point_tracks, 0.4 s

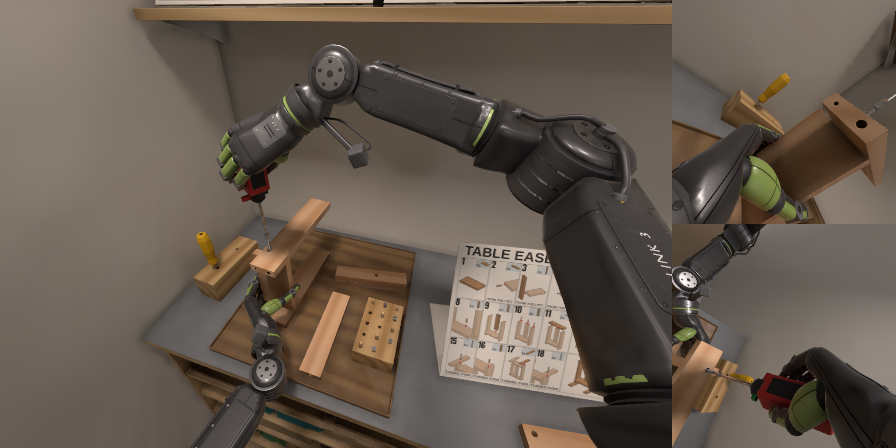R -146 -86 485, -41 23 88, -74 48 -47, 36, tips 15 21 124, 21 72 125, 4 71 125, -13 69 122, -27 68 110. L -147 145 683, 40 -57 72, 92 25 -31, 86, tips 15 5 124, 21 -103 125, 4 -88 127, -13 -93 123, -29 -96 107. Base. Head -13 38. Camera 633, 0 -79 -61
0: (265.4, 141.5, 0.379)
1: (266.5, 168.6, 0.498)
2: (239.0, 181.1, 0.472)
3: (0.015, 0.021, 0.124)
4: (0.021, 0.072, 0.125)
5: (0.004, 0.071, 0.125)
6: (-0.013, 0.069, 0.122)
7: (-0.027, 0.068, 0.110)
10: (246.5, 320.2, 0.597)
11: (295.0, 287.5, 0.666)
12: (259.1, 274.2, 0.699)
13: (0.015, 0.005, 0.124)
14: (0.021, -0.103, 0.125)
15: (0.004, -0.088, 0.127)
16: (-0.013, -0.093, 0.123)
17: (-0.029, -0.096, 0.107)
base: (0.000, 0.000, 0.000)
head: (-0.222, 0.659)

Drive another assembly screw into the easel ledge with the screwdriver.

0: (264.5, 133.4, 0.372)
1: (262.3, 164.3, 0.488)
2: (241.7, 173.4, 0.468)
3: (0.016, 0.061, 0.108)
4: (0.020, 0.049, 0.118)
5: (0.005, 0.060, 0.121)
6: (-0.012, 0.063, 0.120)
7: (-0.027, 0.067, 0.109)
10: (246.3, 320.4, 0.597)
11: (292.2, 286.6, 0.669)
12: (261.4, 275.2, 0.697)
13: (0.013, -0.048, 0.121)
14: (0.021, -0.082, 0.129)
15: (0.004, -0.076, 0.125)
16: (-0.012, -0.085, 0.123)
17: (-0.029, -0.090, 0.109)
